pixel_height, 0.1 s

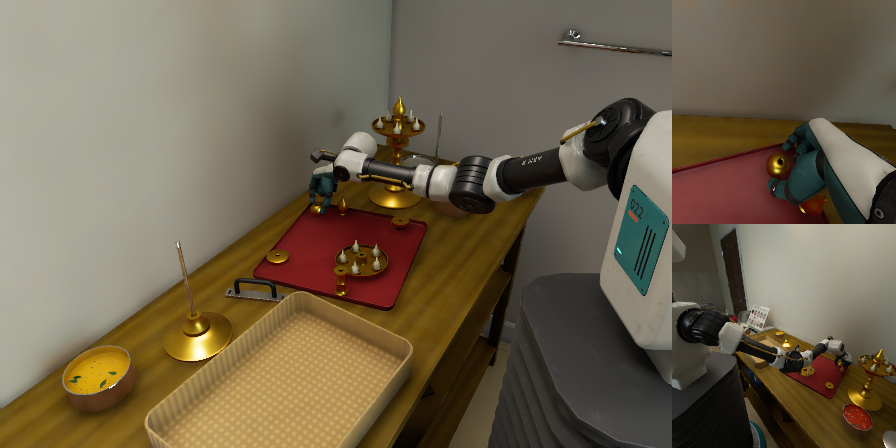R -60 691 1181, -24 96 -13, -46 0 89, 29, tips 15 16 124, 15 78 125, 7 43 74, -10 40 66, -21 39 60. Base. Camera 728, -1 54 84, 100 2 0

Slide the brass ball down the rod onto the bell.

R317207025500500500501t500500500i500500500m500500500r500500500l500500499 B500500500
